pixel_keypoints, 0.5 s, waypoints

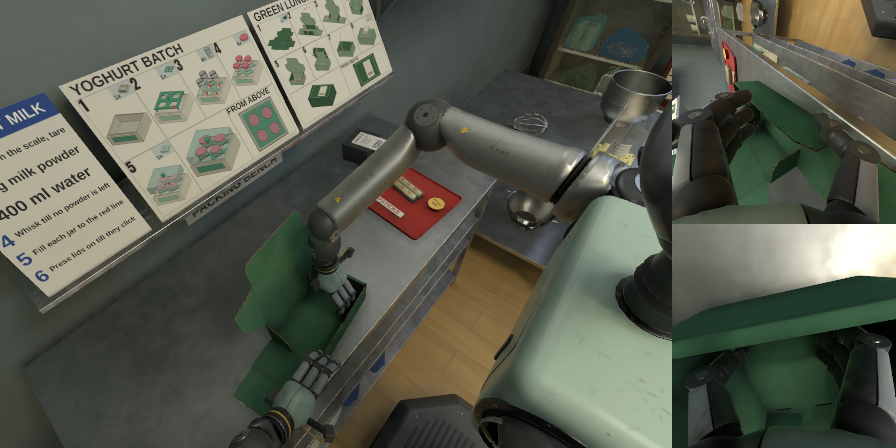R -16 198 976, 5 66 75, 78 44 -44, 76, tips 0 -48 145, 23 46 147, 0 46 147, -23 46 147. L -32 336 781, 46 -18 87, -27 91 33, 71, tips 0 45 145, 23 -44 147, 0 -43 147, -23 -44 147. Base. Camera 886, -4 -65 -76

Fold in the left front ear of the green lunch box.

R491575514480595514509625512t500497500i500499501m500499500r500499501 L435753537462730533473680533t500500500i500500500m500500500r500499500 B500500500
